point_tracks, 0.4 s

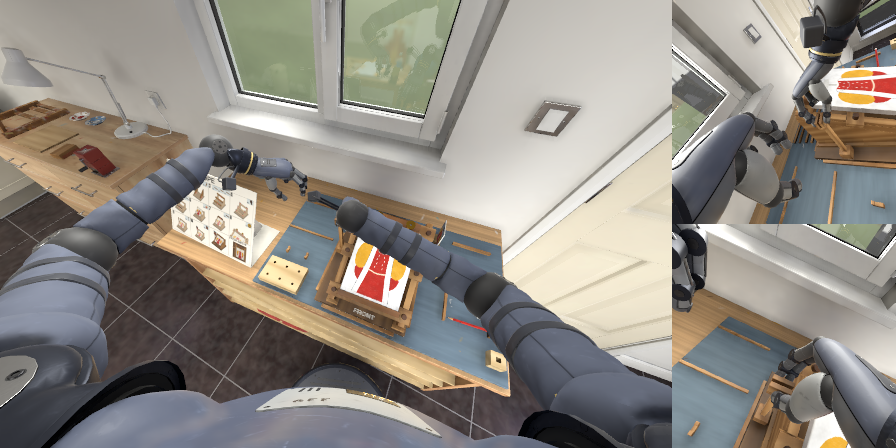R 13 -11 713, -26 47 84, 37 -76 54, 12, tips 15 34 124, 23 62 125, 6 62 125, -10 43 55, -22 42 51. L -128 -90 666, 26 54 80, -94 33 7, 40, tips 15 -19 125, 24 -74 126, 6 -75 125, -10 -40 66, -21 -39 59. Base. Head 6 52. Camera 1558, 0 -61 -79
0: (351.2, 198.3, 0.612)
1: (337.3, 223.4, 0.705)
2: (341.0, 215.7, 0.722)
3: (0.015, 0.034, 0.124)
4: (0.023, 0.062, 0.125)
5: (0.006, 0.062, 0.125)
6: (-0.010, 0.043, 0.055)
7: (-0.022, 0.042, 0.051)
10: (272.5, 162.3, 0.570)
11: (282.5, 196.3, 0.669)
12: (301.2, 189.3, 0.664)
13: (0.015, -0.019, 0.125)
14: (0.024, -0.074, 0.126)
15: (0.006, -0.075, 0.125)
16: (-0.010, -0.040, 0.066)
17: (-0.021, -0.039, 0.059)
base: (0.000, 0.000, 0.000)
head: (0.105, 0.909)

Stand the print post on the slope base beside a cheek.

0: (356.5, 198.5, 0.621)
1: (340.9, 221.9, 0.715)
2: (343.1, 217.3, 0.726)
3: (0.018, 0.058, 0.114)
4: (0.021, 0.049, 0.121)
5: (0.006, 0.049, 0.119)
6: (-0.011, 0.043, 0.056)
10: (272.6, 162.3, 0.570)
11: (282.6, 196.3, 0.669)
12: (301.3, 189.4, 0.664)
13: (0.016, -0.019, 0.124)
